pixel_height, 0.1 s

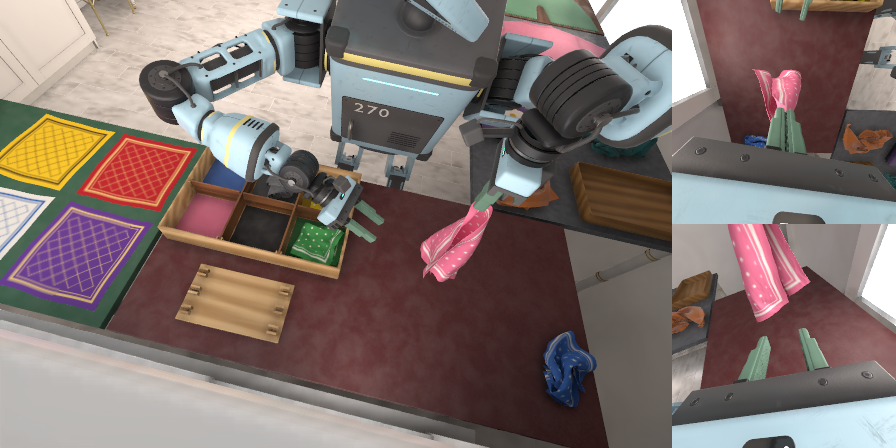R 137 585 340, 82 42 -39, -42 0 -91, 41. L 286 402 296, 0 100 -1, 41 1 91, 2. Base. Camera 793, 7 86 51, 100 -9 0

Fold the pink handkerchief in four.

L482201390500500500501
